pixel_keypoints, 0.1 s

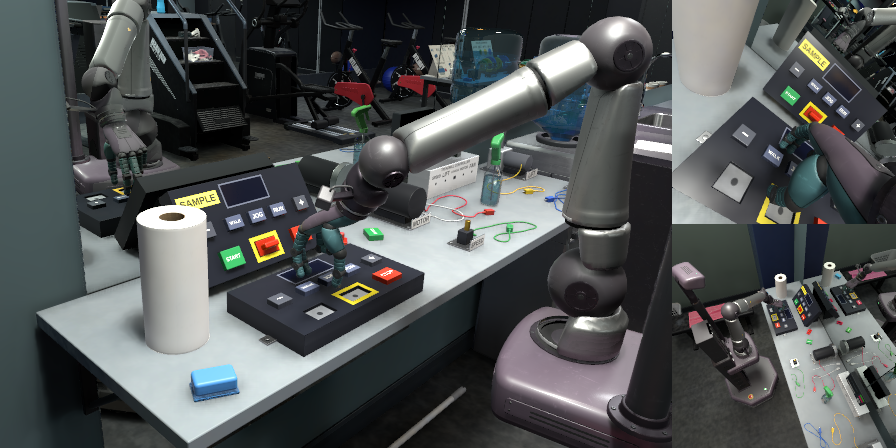R -26 85 997, 0 95 32, -76 -21 61, 57, tips 15 13 124, 24 86 126, 6 85 126, -10 40 66, -22 39 60. Base. Camera 514, 5 -93 -36

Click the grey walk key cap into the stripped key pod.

R496448549511555545479536551t500499500i500498500m500499500r500500500l500500500 B500500500
